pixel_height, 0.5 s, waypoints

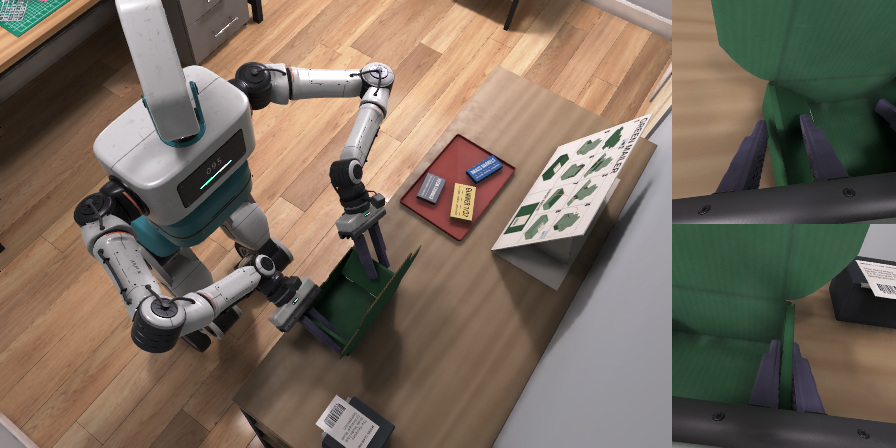R 31 1323 402, 71 48 -51, -59 1 -81, 9. L 131 1283 582, 33 74 -59, -63 -29 -72, 41. Base. Camera 1348, 2 88 48, 100 -2 0

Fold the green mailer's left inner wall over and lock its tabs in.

R337343024500501499491 L378277028520490470499 B499500500
